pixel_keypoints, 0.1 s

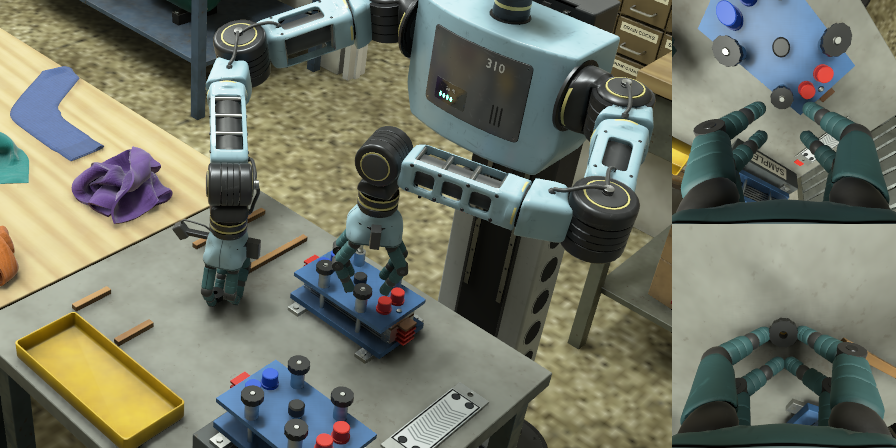R -183 117 1719, -9 81 58, 23 -55 80, 23, tips 18 -20 130, 19 19 130, -19 7 127, -19 -7 127. L 48 83 1581, -9 81 58, 100 9 3, 37, tips 19 27 131, 19 -27 131, -19 -27 131, -19 27 131. Base. Camera 1125, 9 -81 -58

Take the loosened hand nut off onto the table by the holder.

R392517500386616499395590501t500498500i500502500m500502500r500498500 L539484500550581500510577500t500500500i500499500m500499500r500501500 B500500500
